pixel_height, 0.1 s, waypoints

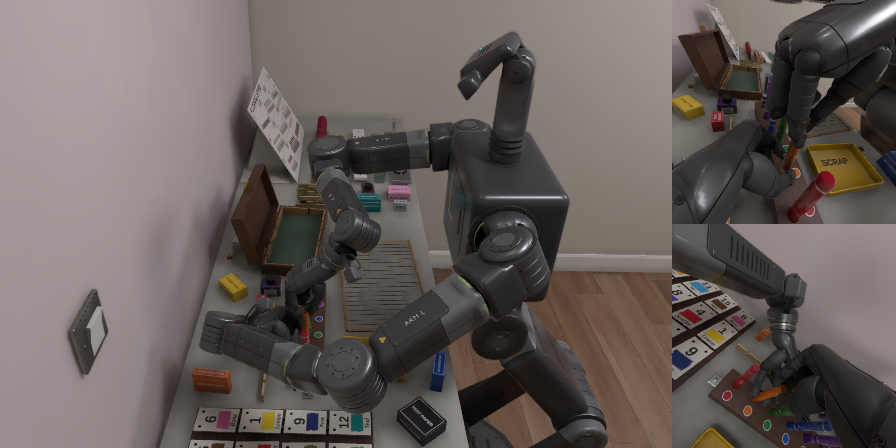R -50 833 904, 0 100 0, -100 0 -8, 0, tips 6 37 124, 24 54 126, 6 45 76, -10 40 68, -21 40 61. L -53 909 905, 75 67 -1, -1 0 -100, 4, tips 15 -32 124, 16 -58 125, 7 -44 66, -10 -41 59, -22 -41 54. Base. Camera 980, 1 56 83, 100 -2 0

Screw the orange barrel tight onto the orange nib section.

R305313146500499500500t508504498i496496497m500500500r500500500l500500500 L303338072500499500496t501496499i501504499m500500500r500499499l500500500
